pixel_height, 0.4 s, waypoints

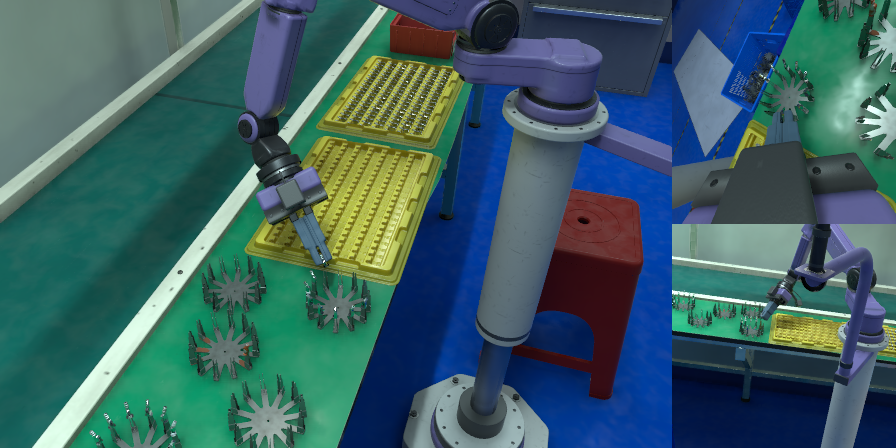R -23 615 694, 44 66 -61, -90 34 -28, 4. Camera 673, 0 62 78, 100 0 0

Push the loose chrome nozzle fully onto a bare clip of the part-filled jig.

R317258052489488512497
